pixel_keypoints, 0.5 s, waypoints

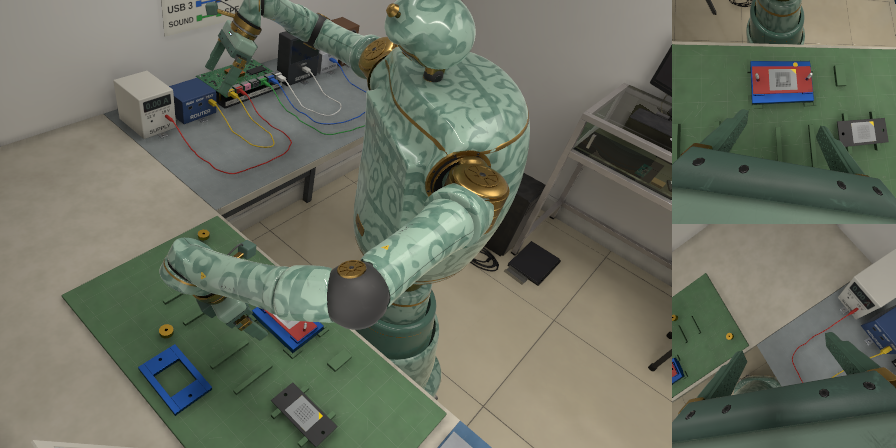R -285 -355 1269, -56 73 39, -41 -66 63, 110. L -167 171 1010, 32 50 80, 51 62 -59, 96. Base. Camera 935, 13 -73 -68

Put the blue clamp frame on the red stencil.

R406214500 L364643446410665500352640443
